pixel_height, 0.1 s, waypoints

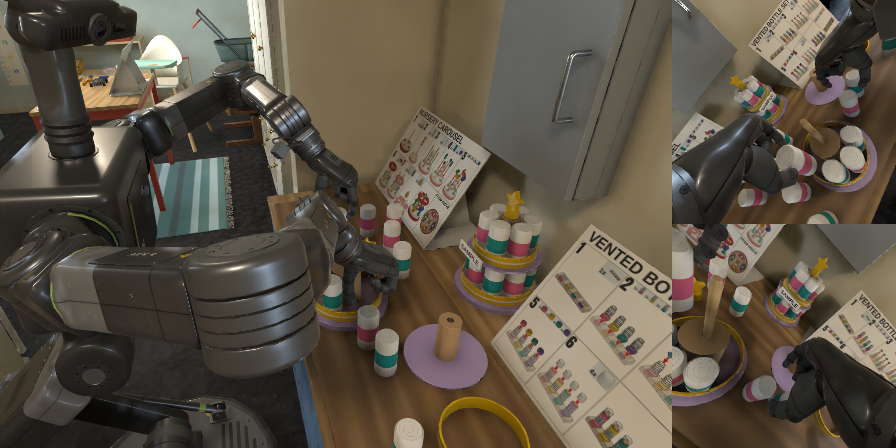R 53 527 596, 0 100 0, 91 0 41, 36, tips 15 12 124, 15 82 126, 6 44 74, -10 40 66, -22 39 59. L -4 463 787, 0 100 0, -96 0 26, 21, tips 15 -22 124, 16 -71 125, 6 -45 62, -10 -42 56, -22 -42 51. Base. Camera 675, -1 53 85, 100 2 0

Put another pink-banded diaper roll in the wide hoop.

R369292148500500500499t500500500i500500500m500500500r500500500l500501499 L338213210500501500485t501486497i501513497m500500500r500500500l501501501 B500500500
